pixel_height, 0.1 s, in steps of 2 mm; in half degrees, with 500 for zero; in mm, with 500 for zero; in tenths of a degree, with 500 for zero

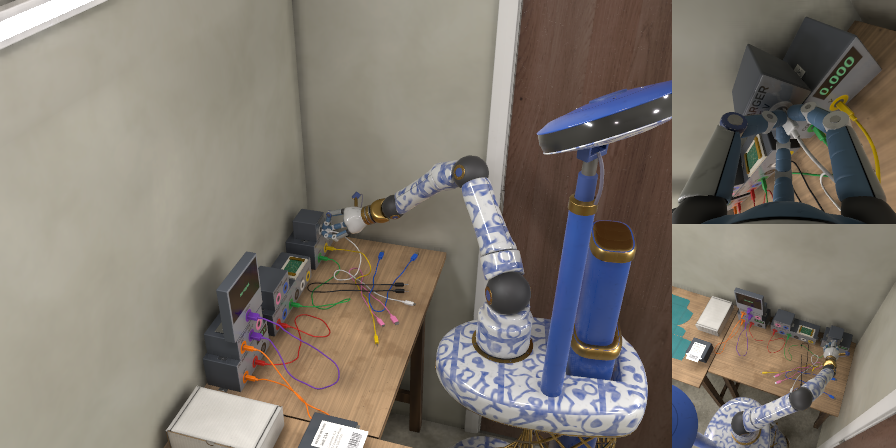R -87 1226 1892, -86 44 25, 41 90 -15, 6, tips 0 -5 141, 12 6 144, -13 6 144. Base. Camera 2189, -2 54 84, 100 4 0

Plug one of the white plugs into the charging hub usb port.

R322227482500500501513t500504499i462487468m538487469 B500500500
